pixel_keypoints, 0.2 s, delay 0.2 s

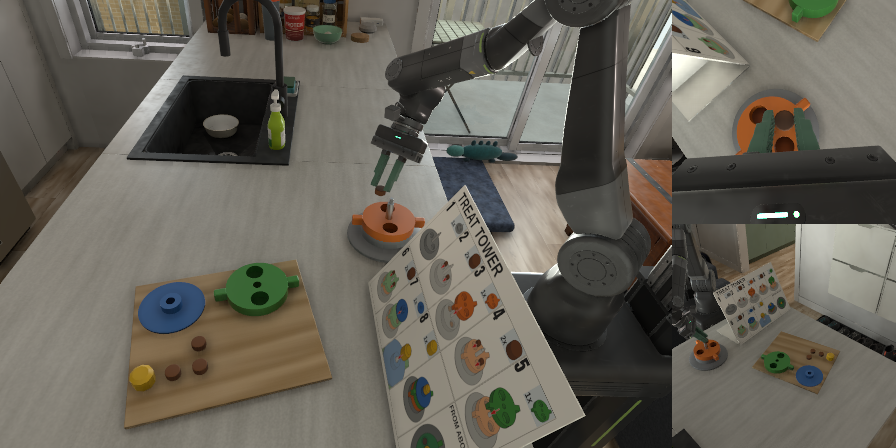R 104 -91 958, -38 91 16, -81 -41 42, 23. Base. Camera 697, 5 -76 -65

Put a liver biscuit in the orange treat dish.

R575352521562430522549423518 B500500500
